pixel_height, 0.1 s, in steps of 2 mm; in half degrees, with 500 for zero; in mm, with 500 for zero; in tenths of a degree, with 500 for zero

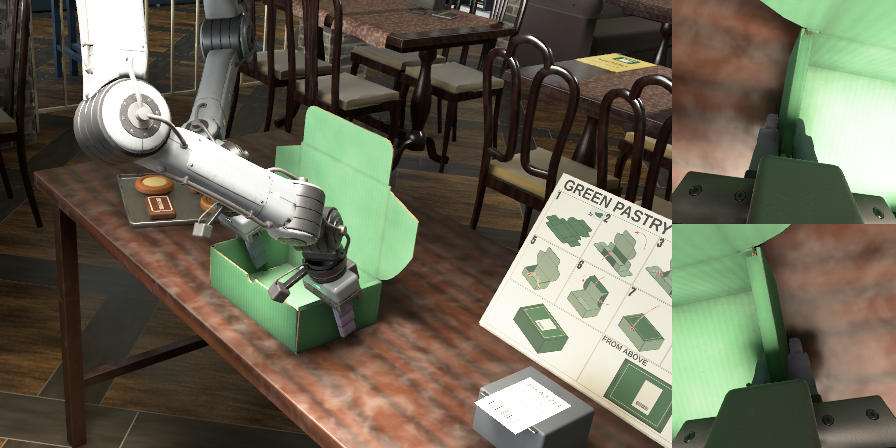R 77 741 1184, 28 93 23, 63 0 -77, 13. L -85 728 1374, 28 93 23, 64 -1 -77, 15. Base. Camera 1545, 4 43 90, 100 -9 0

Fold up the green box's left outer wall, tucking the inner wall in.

R340324400502500499495 L256257405501500500495 B500500500
